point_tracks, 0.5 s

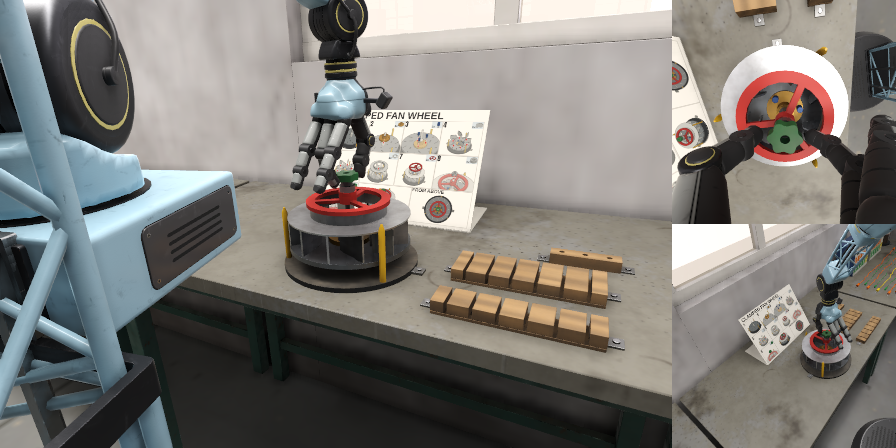R 21 -103 864, 7 93 35, -63 31 -71, 56, tips 0 -41 176, 30 115 166, 0 39 178, -30 110 168. Base. Camera 400, -6 -93 -35
0: (342.1, 108.7, 0.821)
1: (357.3, 166.7, 0.891)
2: (333.5, 175.6, 0.837)
3: (0.000, -0.041, 0.176)
4: (0.030, 0.115, 0.166)
5: (0.000, 0.039, 0.178)
6: (-0.030, 0.110, 0.168)
base: (0.000, 0.000, 0.000)

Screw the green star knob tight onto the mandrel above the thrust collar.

0: (341.1, 85.4, 0.806)
1: (356.7, 146.3, 0.876)
2: (332.3, 154.0, 0.821)
4: (0.030, 0.124, 0.158)
6: (-0.030, 0.124, 0.158)
